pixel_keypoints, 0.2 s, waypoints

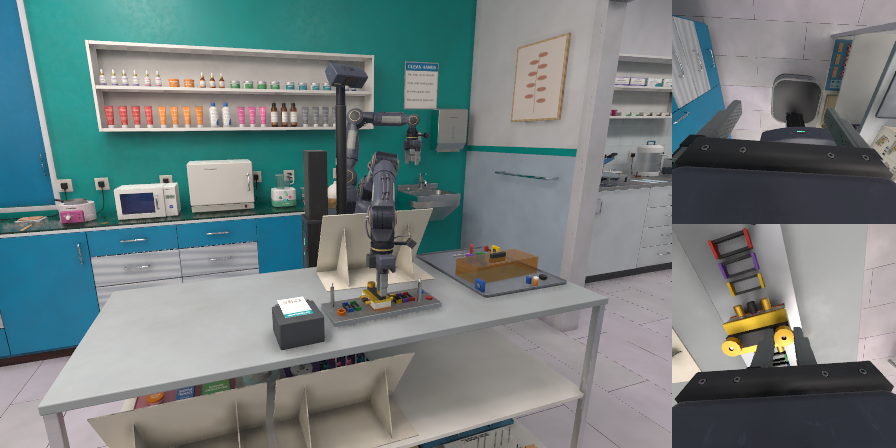R 138 199 1122, 2 97 23, 17 22 -96, 24. L 419 -342 2056, 1 97 23, 26 22 -94, 110. Base. Camera 537, -1 -97 -23

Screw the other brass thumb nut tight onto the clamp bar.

R545541500545593495544600505 L575374500580408500569405500 B500500500
